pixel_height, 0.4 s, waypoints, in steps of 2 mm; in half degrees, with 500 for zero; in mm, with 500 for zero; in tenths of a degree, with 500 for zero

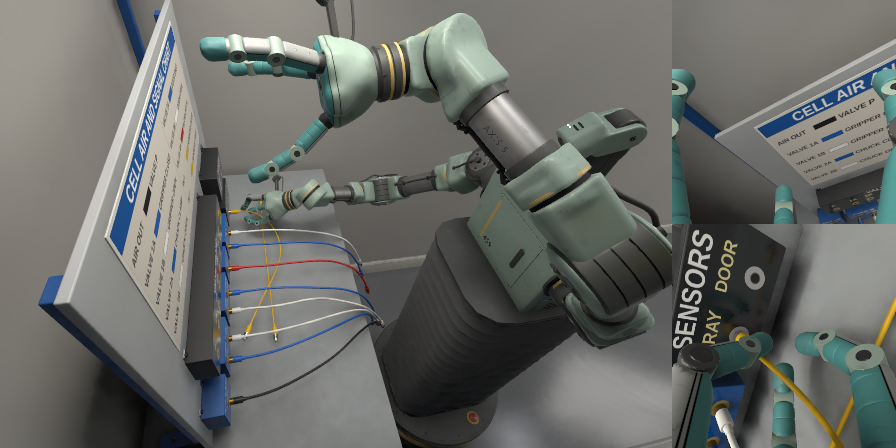R -220 825 781, -86 50 11, 49 87 -9, 22, tips 0 -19 147, 17 10 147, -16 9 147. L -89 196 352, -96 17 -20, -20 0 98, 142, tips 0 82 147, 71 -41 147, -71 -41 147. Base. Camera 1732, 6 74 67, 100 -8 0

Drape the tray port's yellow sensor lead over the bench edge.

R249211452500510488499t500500500i501500500m499501499 L240100768500500500500 B500500500
